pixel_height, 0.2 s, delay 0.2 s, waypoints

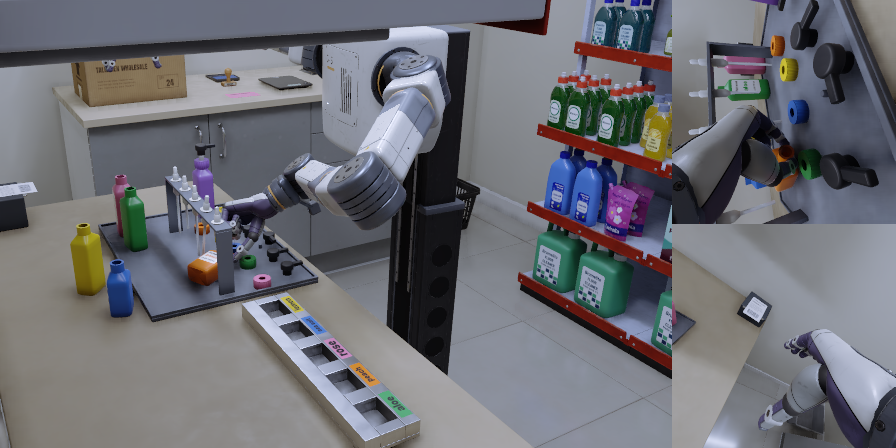R -499 315 1735, 0 100 0, -90 0 -43, 96, tips 15 -12 123, 21 106 124, 4 106 125, -13 107 122, -28 104 102. L -208 605 1262, -38 72 -58, 84 0 -54, 8, tips 16 -30 124, 16 -62 125, 6 -45 63, -10 -42 56, -22 -42 51. Base. Camera 640, 1 39 92, 100 -1 0

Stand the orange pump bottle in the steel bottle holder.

R133064325t500500500 L231243057510500493492t501490498i501510497m500500500r500499500l501501501 B500500500
